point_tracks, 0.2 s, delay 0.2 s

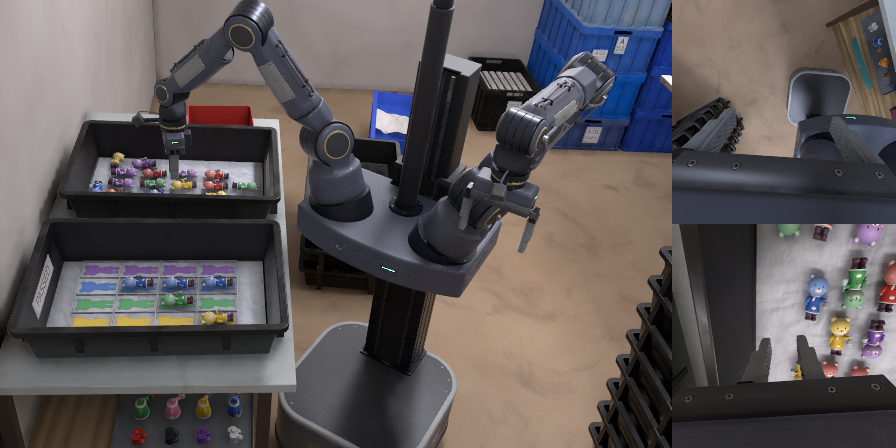R -428 -138 1933, -9 87 48, -28 -48 83, 29. L 300 18 1399, -9 80 59, -86 -36 35, 110. Base. Camera 1184, 9 -80 -59
0: (172.0, 128.2, 1.875)
1: (173.7, 174.7, 1.913)
2: (172.0, 166.8, 1.953)
10: (506.5, 180.0, 1.329)
11: (460.5, 220.4, 1.422)
12: (524.4, 245.3, 1.376)
base: (0.000, 0.000, 0.000)

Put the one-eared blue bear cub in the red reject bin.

0: (169.9, 138.8, 1.931)
1: (169.3, 183.9, 1.966)
2: (172.0, 176.3, 2.009)
10: (506.1, 179.7, 1.329)
11: (460.2, 220.1, 1.422)
12: (524.1, 245.0, 1.376)
